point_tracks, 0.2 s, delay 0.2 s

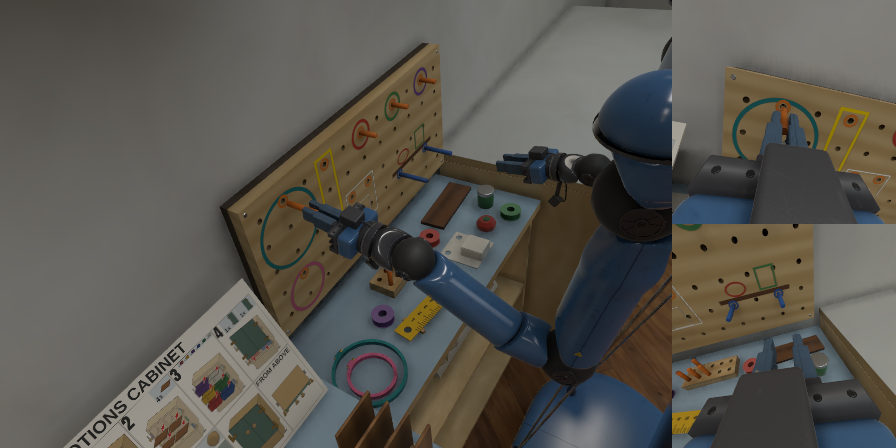R 435 -157 1310, -66 -16 74, 68 -55 48, 25. L -46 -24 987, -81 -38 44, 58 -62 53, 11. Base. Camera 1016, -17 -75 -64
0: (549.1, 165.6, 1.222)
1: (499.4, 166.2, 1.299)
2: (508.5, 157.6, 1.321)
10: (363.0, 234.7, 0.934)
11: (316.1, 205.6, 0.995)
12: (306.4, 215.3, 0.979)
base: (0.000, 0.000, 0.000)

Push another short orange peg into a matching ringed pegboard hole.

0: (548.9, 165.6, 1.222)
1: (499.3, 166.3, 1.300)
2: (508.4, 157.6, 1.322)
10: (353.6, 231.1, 0.946)
11: (306.1, 204.2, 1.004)
12: (299.8, 210.3, 0.994)
